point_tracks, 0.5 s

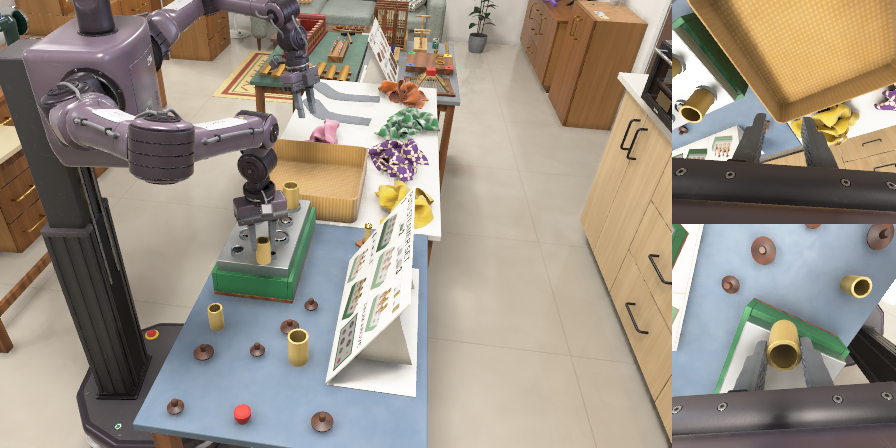R -169 43 1215, -3 81 58, -93 19 -32, 33. L -85 -329 1545, 17 89 42, 65 -43 63, 36. Base. Camera 937, 3 -81 -58
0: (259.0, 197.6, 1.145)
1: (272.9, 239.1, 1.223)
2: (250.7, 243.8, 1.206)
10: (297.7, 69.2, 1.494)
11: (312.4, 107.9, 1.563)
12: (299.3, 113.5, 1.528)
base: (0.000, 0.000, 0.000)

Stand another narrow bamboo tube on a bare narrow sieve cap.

0: (273.2, 166.2, 1.233)
1: (283.6, 207.0, 1.310)
2: (266.7, 210.3, 1.297)
10: (297.6, 69.2, 1.495)
11: (312.4, 107.9, 1.564)
12: (299.3, 113.5, 1.528)
